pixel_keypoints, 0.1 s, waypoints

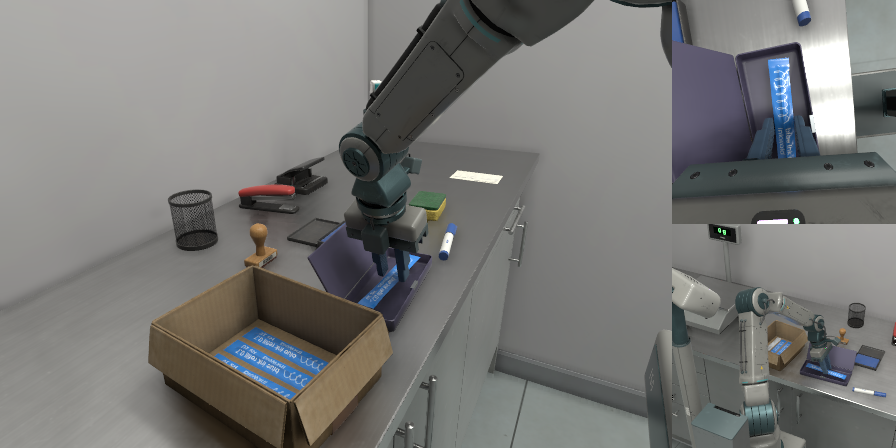R 90 73 712, 19 76 62, 85 19 -49, 25. Camera 392, -3 -91 -40

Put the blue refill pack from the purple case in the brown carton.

R541402435541501440564508442
